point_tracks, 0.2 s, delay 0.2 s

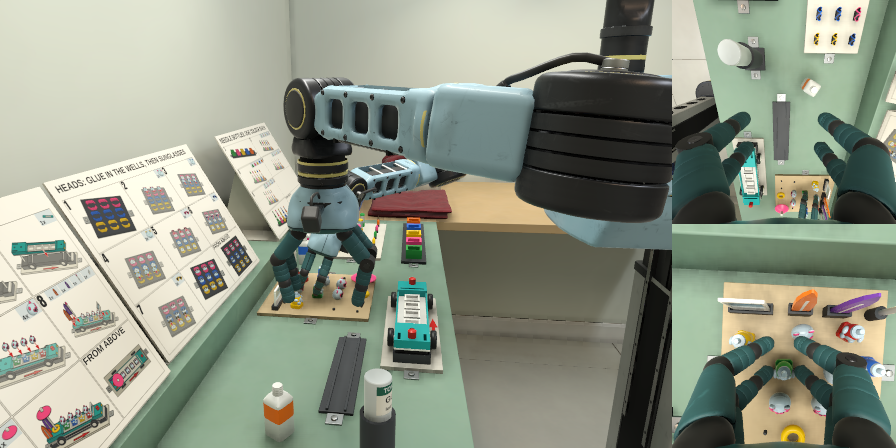R -54 124 1038, -33 90 30, 9 -28 95, 19, tips 19 -18 131, 19 18 130, -19 20 131, -19 -20 131. L -13 81 613, 1 96 28, -99 -3 14, 69, tips 19 43 131, 19 -43 131, -19 -43 131, -19 43 131. Base. Camera 450, -1 -96 -28
0: (327.8, 231.1, 1.002)
1: (308.2, 285.2, 1.019)
2: (310.7, 277.8, 1.056)
3: (0.019, -0.018, 0.131)
4: (0.019, 0.018, 0.130)
5: (-0.019, 0.020, 0.131)
6: (-0.019, -0.020, 0.131)
10: (322.4, 193.9, 0.579)
11: (289.7, 285.6, 0.619)
12: (360.0, 288.9, 0.607)
13: (0.019, 0.043, 0.131)
14: (0.019, -0.043, 0.131)
15: (-0.019, -0.043, 0.131)
16: (-0.019, 0.043, 0.131)
base: (0.000, 0.000, 0.000)

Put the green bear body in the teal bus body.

0: (335.9, 214.7, 0.982)
1: (317.4, 271.6, 0.991)
2: (316.0, 264.6, 1.029)
5: (-0.019, 0.018, 0.131)
6: (-0.019, -0.017, 0.131)
10: (322.5, 193.8, 0.579)
11: (289.7, 285.5, 0.619)
12: (360.1, 288.8, 0.607)
14: (0.019, -0.042, 0.131)
